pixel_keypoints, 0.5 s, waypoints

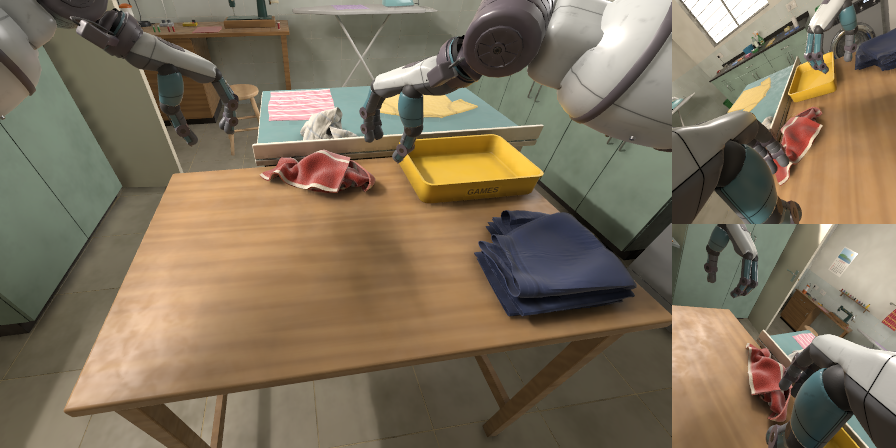R 93 -152 566, -9 65 76, -59 -65 48, 52, tips 22 22 153, 30 94 155, 6 95 155. L -243 -181 581, 3 73 68, -77 46 -45, 51, tips 21 -23 153, 30 -94 154, 6 -94 155. Base. Head -10 42. Camera 463, 0 -74 -67

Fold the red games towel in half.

R517386715511454722500418692t500500500i500499500m500499500 L413320831411392812437386770t500499500i500502500m500501500 B500500500 E500500
